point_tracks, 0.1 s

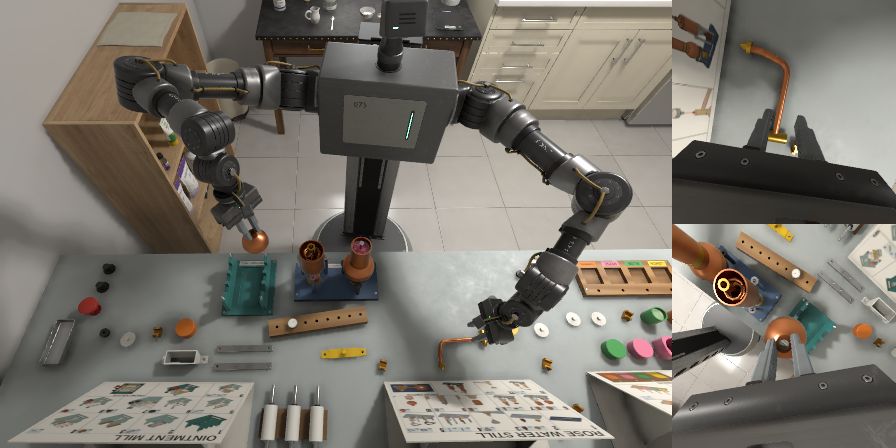R -217 20 909, 19 66 72, -62 65 -44, 20. L 397 309 1013, -27 53 80, -5 -84 54, 32. Base. Camera 1090, 1 -54 -84
0: (232.0, 197.1, 0.822)
1: (256.1, 225.5, 0.918)
2: (244.9, 235.8, 0.900)
10: (500.3, 317.4, 0.917)
11: (471.2, 321.7, 1.027)
12: (475.8, 339.9, 0.999)
base: (0.000, 0.000, 0.000)

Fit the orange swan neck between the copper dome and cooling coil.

0: (255.3, 195.1, 0.811)
1: (275.5, 225.5, 0.904)
2: (270.4, 231.3, 0.894)
10: (500.3, 320.7, 0.928)
11: (471.3, 324.9, 1.038)
12: (476.0, 342.9, 1.009)
